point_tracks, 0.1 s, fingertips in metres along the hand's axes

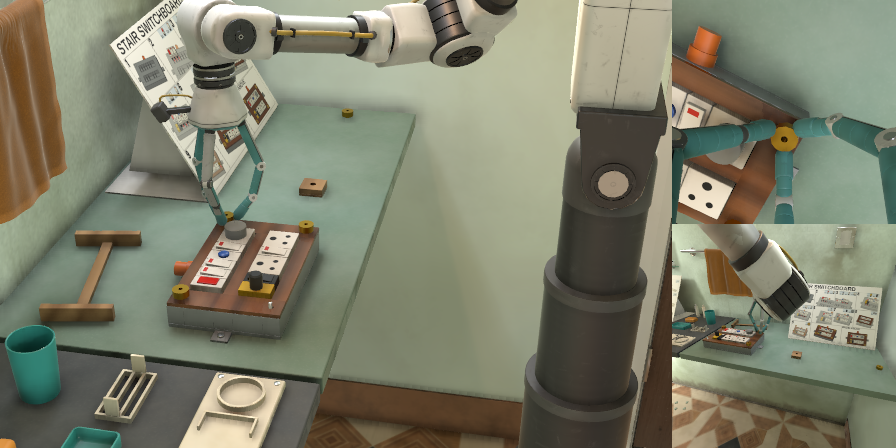R -166 -15 1497, 3 91 41, 27 -40 88, 17, tips 0 -14 199, 13 7 198, -14 8 199. Base. Camera 779, -1 -87 -49
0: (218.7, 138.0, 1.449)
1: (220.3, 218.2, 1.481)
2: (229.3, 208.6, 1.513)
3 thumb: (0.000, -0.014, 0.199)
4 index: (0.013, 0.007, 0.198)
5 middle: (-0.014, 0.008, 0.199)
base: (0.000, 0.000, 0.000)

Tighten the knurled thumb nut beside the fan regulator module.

0: (218.5, 136.3, 1.447)
1: (220.9, 214.6, 1.486)
2: (229.6, 208.7, 1.506)
3 thumb: (0.000, -0.015, 0.199)
4 index: (0.013, 0.008, 0.198)
5 middle: (-0.015, 0.008, 0.199)
